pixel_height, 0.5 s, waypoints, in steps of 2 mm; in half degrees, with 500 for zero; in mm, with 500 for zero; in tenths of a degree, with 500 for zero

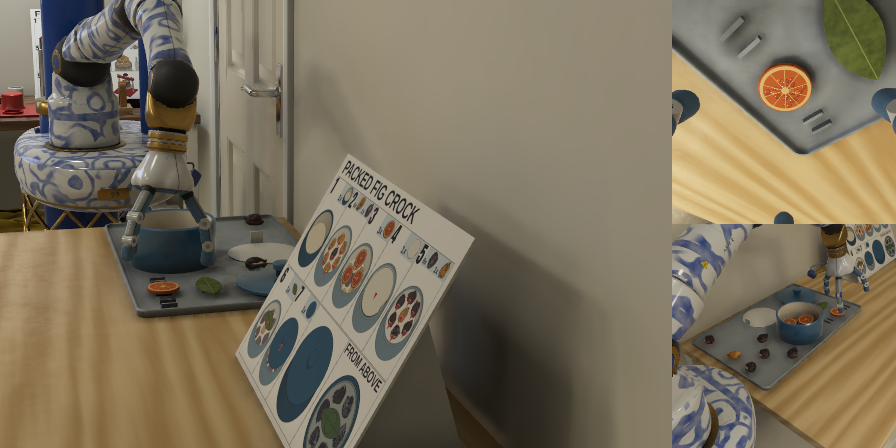R -263 465 1603, -10 97 -23, 62 -12 -77, 133, tips 0 -73 147, 65 38 147, -66 38 147. Base. Camera 1341, 0 25 97, 100 -1 0

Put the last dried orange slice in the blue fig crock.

R154251438500500500465t500512500i481489499m519489499 B500500500
